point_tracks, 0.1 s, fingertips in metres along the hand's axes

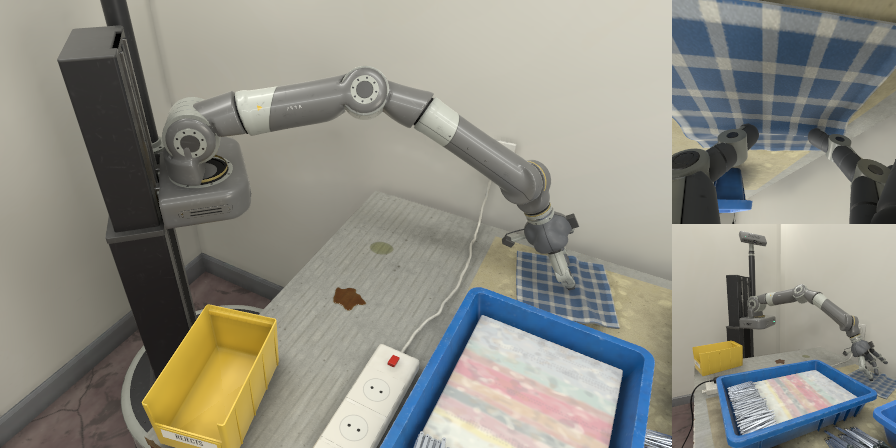R 553 109 1222, 52 72 45, 20 -62 76, 56, tips 0 -41 176, 30 125 157, 0 38 178, -30 125 157. Camera 861, 0 -80 -60
0: (548.3, 232.9, 1.168)
1: (567.3, 279.5, 1.194)
2: (562.7, 257.9, 1.251)
3 thumb: (0.000, -0.041, 0.176)
4 index: (0.030, 0.125, 0.157)
5 middle: (0.000, 0.038, 0.178)
6 ring: (-0.030, 0.125, 0.157)

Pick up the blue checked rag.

0: (547.7, 234.7, 1.171)
1: (566.7, 281.1, 1.197)
2: (562.2, 259.5, 1.254)
4 index: (0.030, 0.125, 0.156)
6 ring: (-0.030, 0.125, 0.156)
